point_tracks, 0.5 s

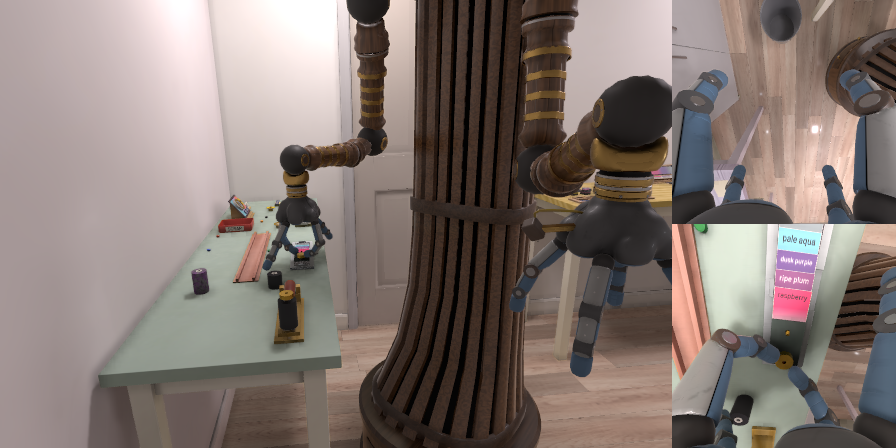R -103 92 1193, 4 96 28, 83 12 -55, 25, tips 0 -22 163, 145 0 158, 0 22 163, -145 0 158. L 364 139 553, 4 96 27, -74 -16 65, 195, tips 0 110 179, 110 0 179, 0 -110 179, -110 0 179. Base. Camera 445, -4 -96 -27
0: (297.6, 214.9, 1.160)
1: (294.6, 252.7, 1.206)
2: (306.3, 255.2, 1.181)
3: (0.000, -0.022, 0.163)
4: (0.145, 0.000, 0.158)
5: (0.000, 0.022, 0.163)
6: (-0.145, 0.000, 0.158)
10: (612.5, 240.9, 0.520)
11: (518.3, 301.4, 0.623)
12: (704.5, 352.2, 0.482)
13: (0.000, 0.110, 0.179)
14: (0.110, 0.000, 0.179)
15: (0.000, -0.110, 0.179)
16: (-0.110, 0.000, 0.179)
base: (0.000, 0.000, 0.000)

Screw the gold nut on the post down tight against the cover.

0: (297.7, 215.1, 1.161)
1: (298.6, 252.3, 1.209)
2: (302.0, 256.0, 1.177)
3: (0.000, -0.017, 0.161)
4: (0.142, 0.000, 0.161)
5: (0.000, 0.016, 0.160)
6: (-0.144, 0.000, 0.159)
10: (612.4, 240.9, 0.520)
11: (518.3, 301.4, 0.623)
12: (704.5, 352.1, 0.482)
